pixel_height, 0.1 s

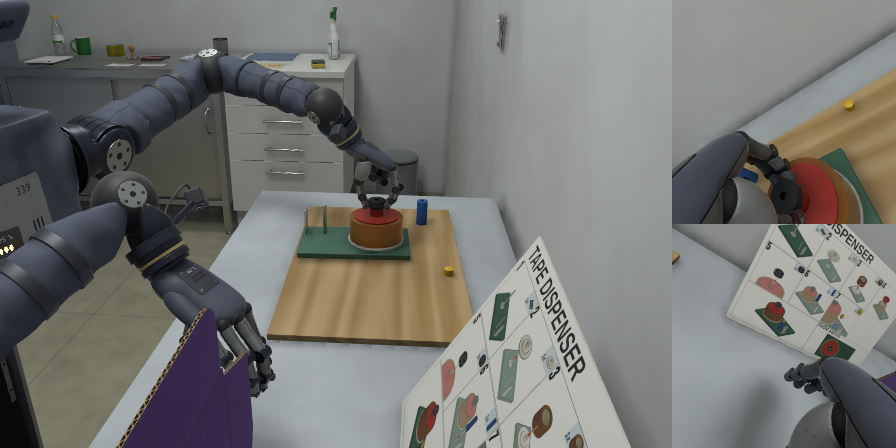R -139 437 591, 0 100 0, 90 0 -43, 96, tips 15 -12 123, 21 106 124, 4 106 125, -13 107 122, -28 104 102. L 80 442 1131, 0 100 0, -100 0 -7, 27, tips 16 -26 124, 24 -66 125, 6 -68 125, -10 -42 56, -22 -41 51. Base. Camera 556, 0 40 92, 100 1 0

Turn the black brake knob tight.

R223362118 L377201114500543500485t499485496i499507498m500506498r500499499l500500500 B500500500
